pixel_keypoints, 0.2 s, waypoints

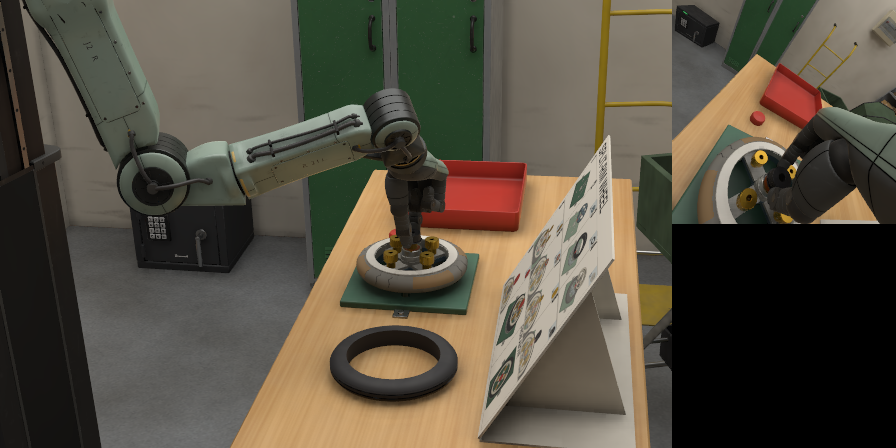R 121 11 1713, 5 91 41, 39 -40 83, 14, tips 18 32 148, 21 77 151, 8 54 75, -13 51 68. Camera 804, -5 -91 -41

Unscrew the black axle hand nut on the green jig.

R573405500570517498578503501t500496500i500502499m500500500r500500500
